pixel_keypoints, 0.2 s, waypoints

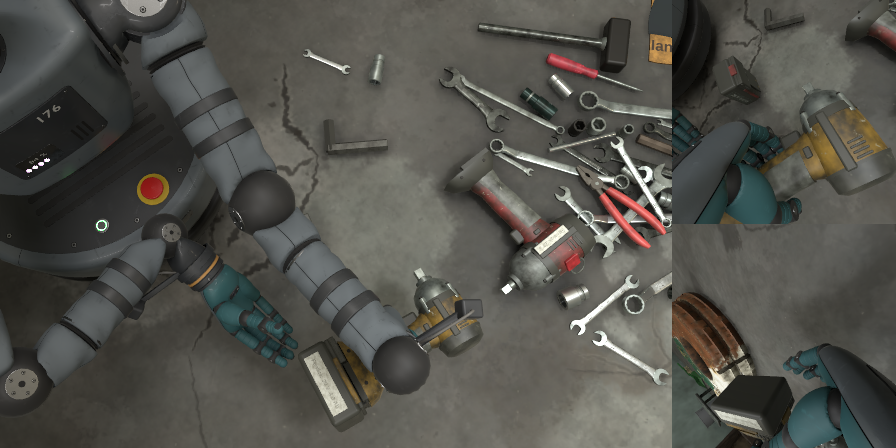R -82 172 898, 84 46 -29, 0 53 85, 96, tips 15 -12 123, 21 102 125, 4 106 125, -13 107 121, -28 105 102. L 102 183 903, 35 53 78, 47 62 -63, 45, tips 12 -20 124, 22 -82 125, 4 -78 126, -12 -77 122, -27 -81 109. Camera 1114, -1 -19 -98

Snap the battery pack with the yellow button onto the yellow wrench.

R372611503434648503440693503t500500500i500504498m500499500r500501500l500500500 L547636493579706500560668489t503464488i499520497m500514495r500507498l500506500
